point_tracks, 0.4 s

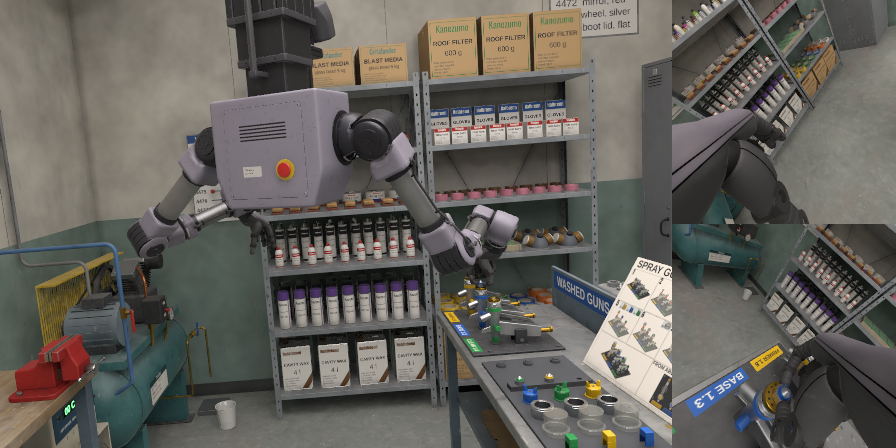R 450 194 1683, 8 99 10, -35 -6 94, 7, tips 15 30 108, 22 61 109, 5 43 69, -11 40 61, -27 38 56. L -252 81 1862, 8 99 13, -43 15 -89, 96, tips 15 12 123, 26 -105 124, 5 -106 125, -16 -106 122, -40 -102 103. Base. Camera 583, -8 -99 -13
0: (478.4, 247.4, 1.672)
1: (483.3, 286.6, 1.671)
2: (478.1, 285.1, 1.696)
3: (0.015, 0.030, 0.108)
4: (0.022, 0.061, 0.109)
5: (0.005, 0.043, 0.069)
6: (-0.011, 0.040, 0.061)
7: (-0.027, 0.038, 0.056)
10: (257.7, 211.9, 1.847)
11: (251.4, 250.0, 1.811)
12: (270.2, 243.6, 1.914)
13: (0.015, 0.012, 0.123)
14: (0.026, -0.105, 0.124)
15: (0.005, -0.106, 0.125)
16: (-0.016, -0.106, 0.122)
17: (-0.040, -0.102, 0.103)
base: (0.000, 0.000, 0.000)

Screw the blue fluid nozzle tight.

0: (479.8, 247.6, 1.667)
1: (480.4, 286.8, 1.671)
2: (481.8, 285.3, 1.689)
3: (0.017, 0.039, 0.104)
4: (0.021, 0.052, 0.104)
5: (0.005, 0.043, 0.064)
6: (-0.011, 0.041, 0.058)
7: (-0.027, 0.039, 0.053)
